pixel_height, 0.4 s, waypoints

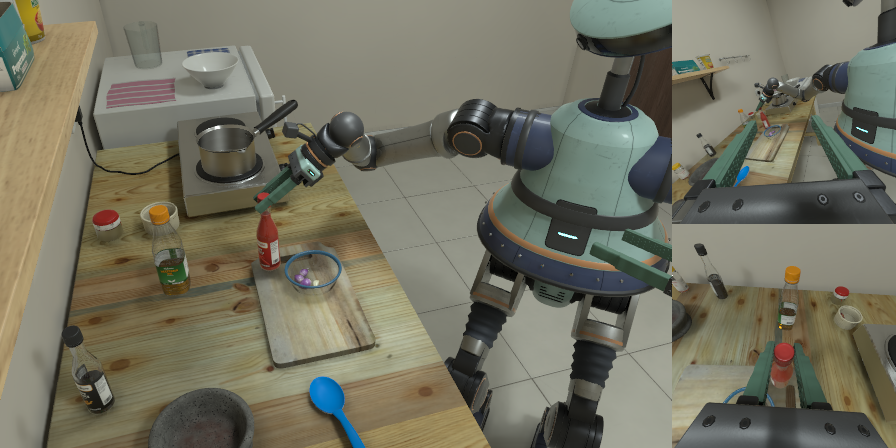R -159 606 907, -77 62 -16, -21 0 98, 26. L 377 455 570, -61 7 79, 78 21 59, 80. Camera 808, -1 59 81, 100 1 0

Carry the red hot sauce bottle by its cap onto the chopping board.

R261207187500500500474 L617244353
